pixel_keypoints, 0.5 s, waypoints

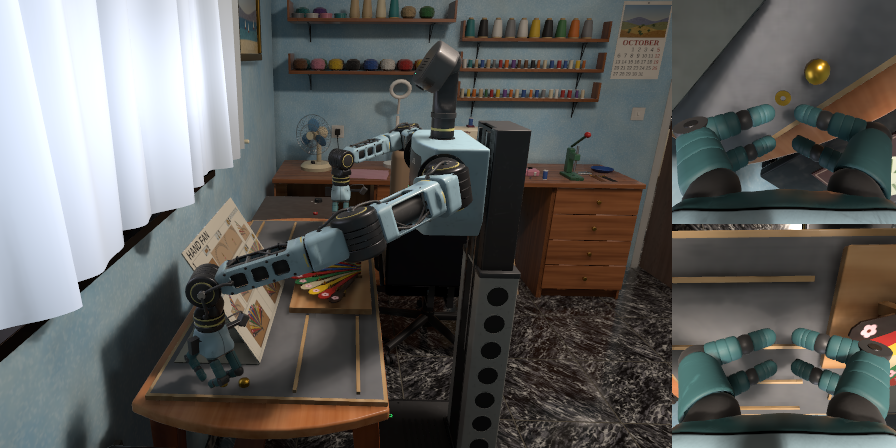R 16 -10 1721, -1 95 32, -3 32 -95, 13, tips 19 -15 109, 19 14 109, -19 15 109, -19 -15 109. L -246 324 1002, 0 94 33, 75 22 -63, 16, tips 19 16 109, 19 -16 109, -19 -16 109, -19 16 109. Base. Camera 662, 1 -95 -32

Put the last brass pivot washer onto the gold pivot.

R504445500504491503503497497t500500500i500500500m500500500r500501500 L376676510387758507375745511t500499500i500500500m500500500r500500500 B500500500
